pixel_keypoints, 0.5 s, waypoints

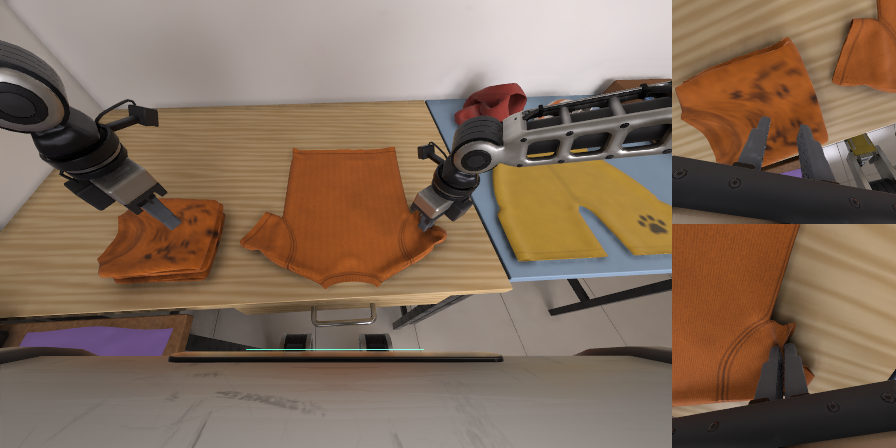R 199 -1 493, 0 52 85, 83 -47 29, 4. L -294 -14 382, 0 53 85, 84 46 -28, 32. Base. Head 0 58. Camera 1233, 0 -53 -85

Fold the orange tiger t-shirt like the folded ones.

R605423465584494457595484459 L265406500 B500500500 E500500
